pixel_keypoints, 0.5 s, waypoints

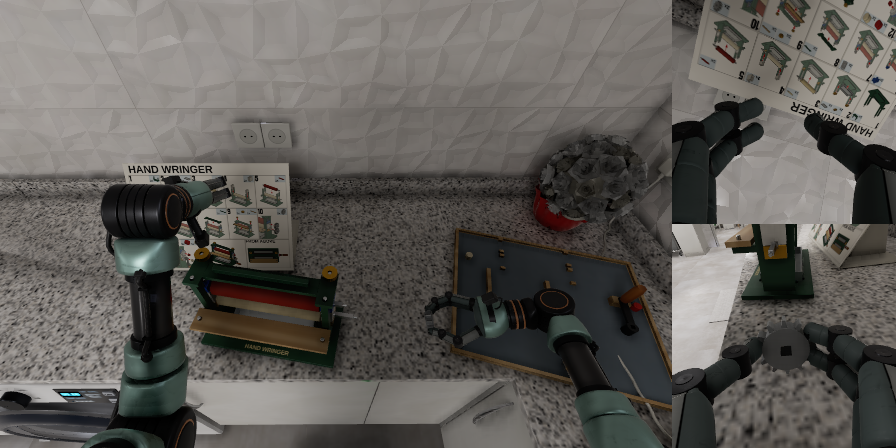R 221 217 703, -94 17 29, 8 -73 67, 32, tips 0 -25 145, 12 24 146, -12 25 146. L -263 -59 628, -8 -18 98, -94 34 -2, 34, tips 0 26 145, 12 -25 147, -12 -25 147. Base. Head 0 49. Camera 757, 0 -66 -75

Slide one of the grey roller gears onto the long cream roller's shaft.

R588663525533661502535637487t500525490i500481494m500478492 L345465500355463500383447500t500500500i500500500m500500500 B500500500 E499500
